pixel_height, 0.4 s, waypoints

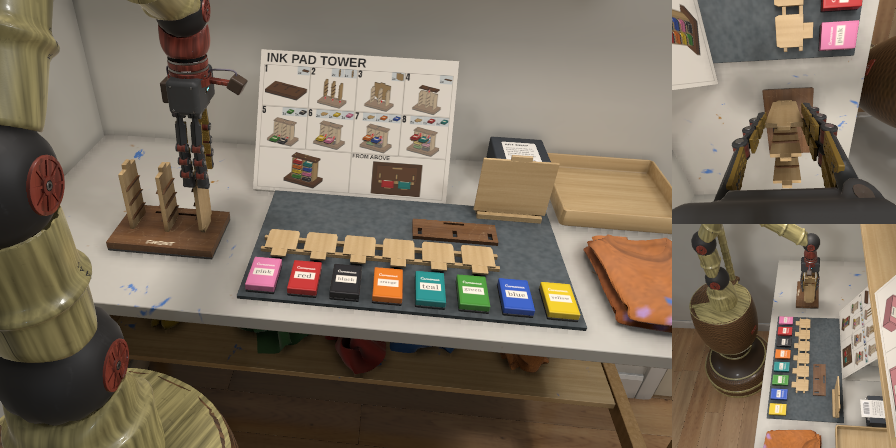R -229 510 884, 0 100 1, -11 1 -99, 56. Base. Camera 662, 1 58 82, 100 -3 0

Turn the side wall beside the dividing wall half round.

R202171142500500500491
